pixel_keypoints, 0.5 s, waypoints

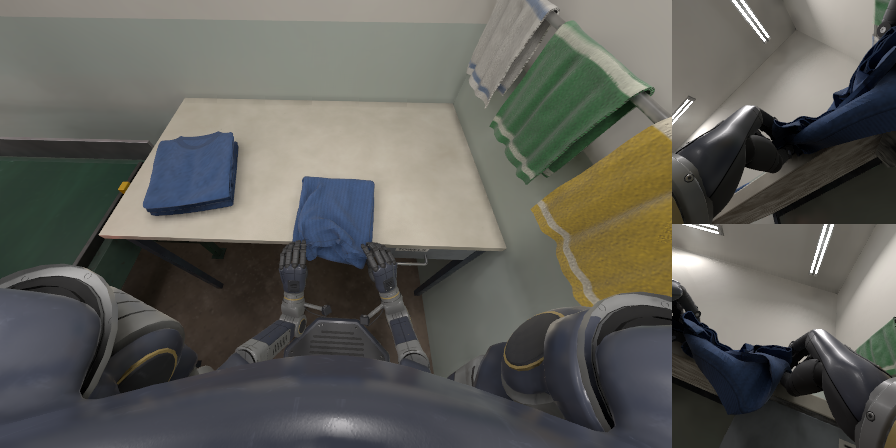R 90 79 691, -42 -77 48, -2 -53 -85, 3, tips 16 43 122, 21 62 126, 3 60 126, -12 55 122, -27 56 109. L -104 70 697, 4 -85 53, -5 52 85, 4, tips 18 -43 122, 20 -64 126, 4 -60 125, -13 -56 122, -28 -56 110. Base. Head 3 60. Camera 1448, 0 -50 -87

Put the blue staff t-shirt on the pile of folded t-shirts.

R558502265534459322534453334t502521490i499482493m501492497r500499500l500500500 L452499268461454325462448338t501479490i500519493m500508497r500500500l500500500 B500500500
